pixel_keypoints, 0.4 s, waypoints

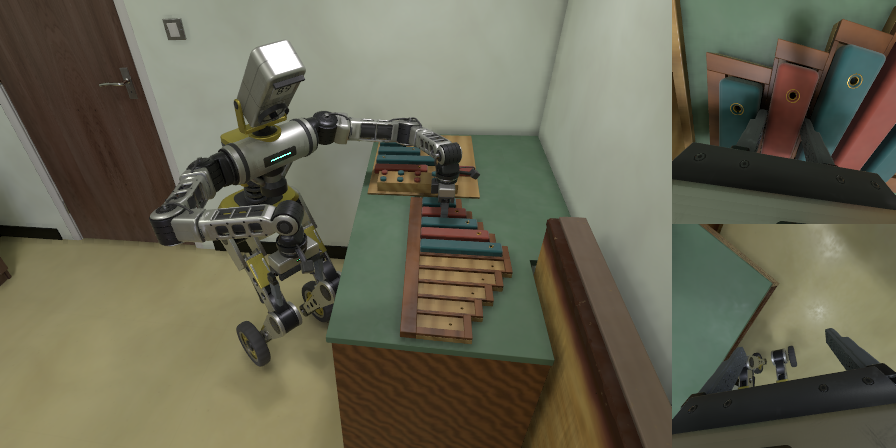R -88 154 1067, 7 80 60, -77 42 -48, 110. L 347 -39 1417, 7 80 59, -17 60 -79, 47. Base. Camera 1652, -7 -80 -60

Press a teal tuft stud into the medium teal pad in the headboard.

R457537500 L610418489607476489606458490 B500500500
